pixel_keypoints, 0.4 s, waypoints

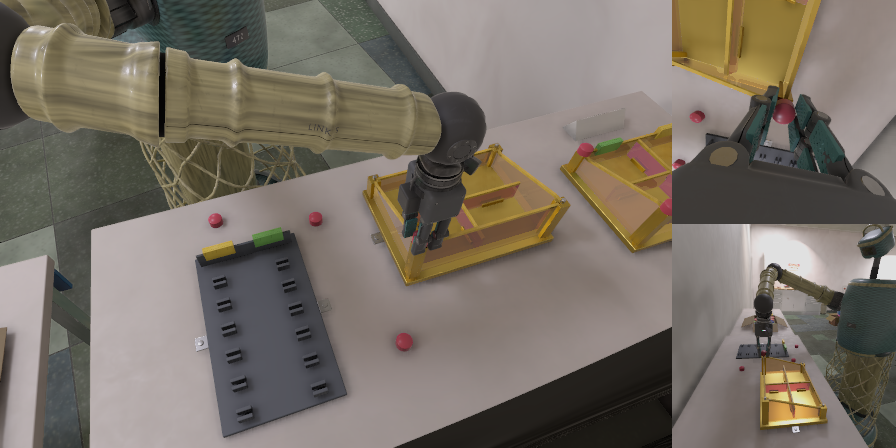R 144 18 710, 2 58 81, 31 77 -56, 25. Base. Camera 736, -1 -58 -82

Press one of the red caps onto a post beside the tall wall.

R595449509581511498587525518 B500500501
